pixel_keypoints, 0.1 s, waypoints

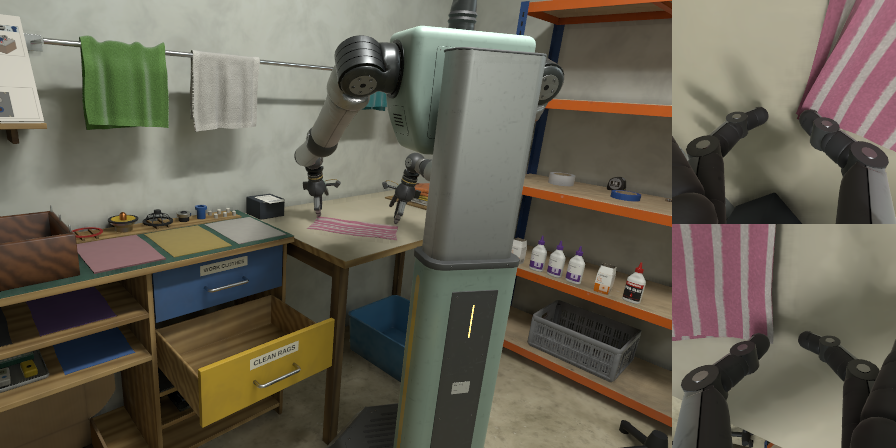R 242 -26 1788, -25 88 40, 8 -39 92, 25, tips 0 -22 145, 23 101 131, 0 21 147, -23 102 129. L -68 -60 1846, 8 81 59, -8 59 -80, 27, tips 0 23 145, 23 -103 129, 0 -22 147, -23 -102 129. Base. Camera 1286, 6 -96 -29

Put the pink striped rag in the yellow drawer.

R569439495560482499560478493t500500500i500502498m500499500r500499500 L479432494482473498483465492t500500500i500500500m500501500r500500500 B500501500
